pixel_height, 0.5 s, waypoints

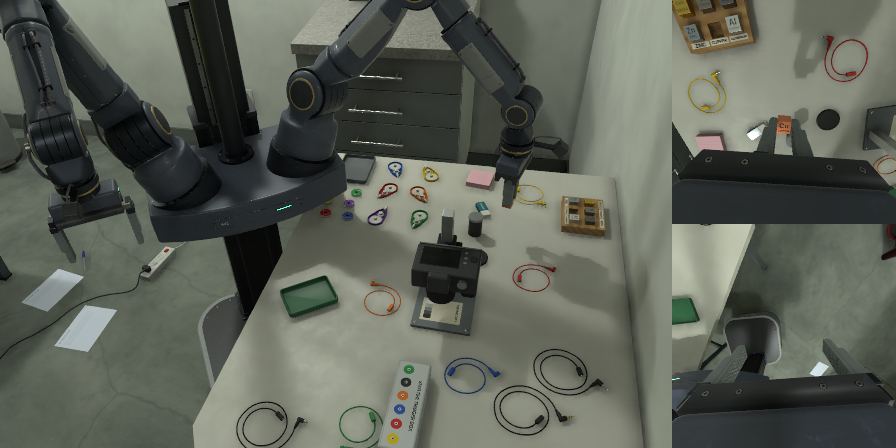R -475 673 796, 0 100 0, -94 0 -34, 110. L 318 814 1041, -1 100 0, -51 0 -86, 19. Base. Camera 923, -5 64 77, 100 8 0

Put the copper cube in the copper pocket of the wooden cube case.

R105244251 L578188087500474500481 B500500500
